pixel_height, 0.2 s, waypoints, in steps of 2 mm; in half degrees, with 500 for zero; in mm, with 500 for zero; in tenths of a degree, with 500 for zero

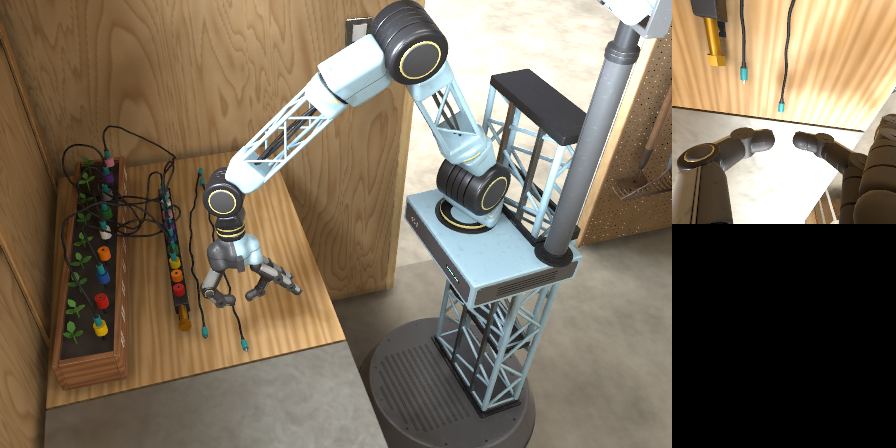R -198 1060 944, 5 98 -18, 93 2 37, 21, tips 0 -23 157, 30 123 159, 0 21 160, -30 125 157. Base. Camera 2073, 1 66 75, 100 -2 0

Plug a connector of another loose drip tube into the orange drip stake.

R243323480501508491499t500500500i500502498m500500500r500500500 B500500500
